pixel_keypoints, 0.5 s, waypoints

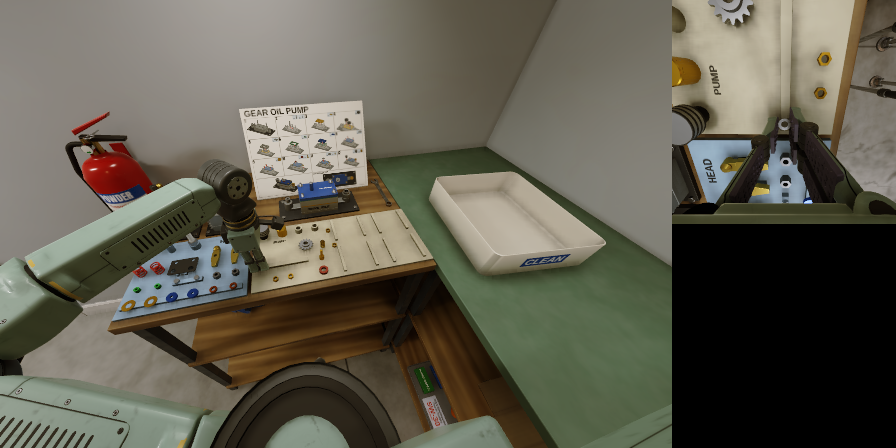R -200 99 579, 0 71 70, 22 68 -70, 13. Camera 511, 0 -71 -70

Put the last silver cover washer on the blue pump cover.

R436416561444470547445479558
